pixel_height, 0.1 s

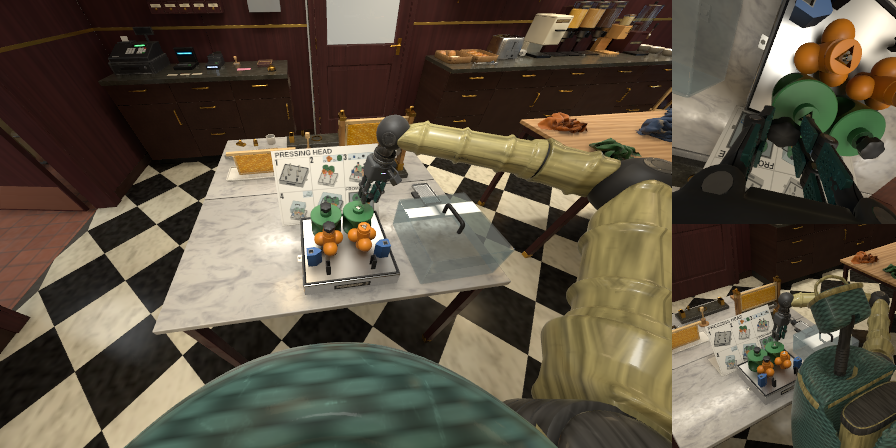R 114 494 602, -16 98 9, -95 -13 -29, 35. Base. Camera 698, 0 73 68, 100 0 0

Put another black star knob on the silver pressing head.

R364195207509467499465 B500500500
